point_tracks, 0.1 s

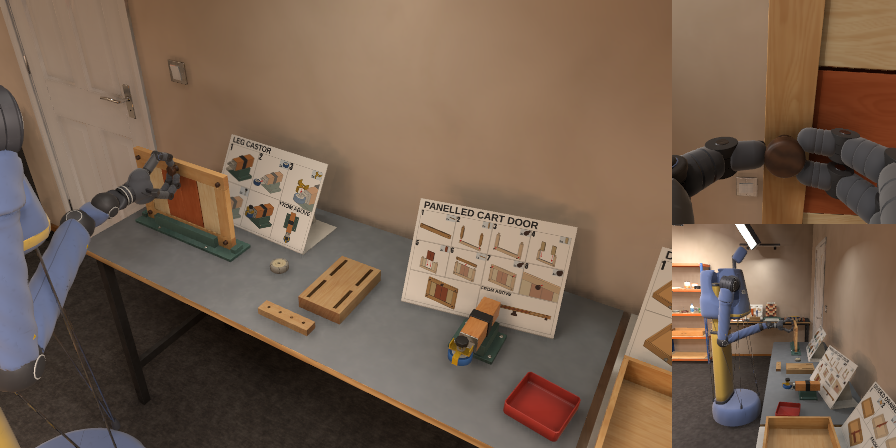R -511 -173 1820, 55 -46 70, 1 84 55, 24, tips 0 -25 158, 15 20 160, -15 21 159. Base. Camera 1101, -2 -84 -54
0: (143.4, 183.9, 1.737)
1: (171.8, 161.8, 1.808)
2: (174.1, 174.1, 1.832)
3: (0.000, -0.025, 0.158)
4: (0.015, 0.020, 0.160)
5: (-0.015, 0.021, 0.159)
base: (0.000, 0.000, 0.000)

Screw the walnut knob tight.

0: (143.5, 183.9, 1.737)
1: (172.0, 161.9, 1.809)
2: (174.2, 174.1, 1.832)
3: (0.000, -0.026, 0.158)
4: (0.015, 0.022, 0.160)
5: (-0.015, 0.022, 0.159)
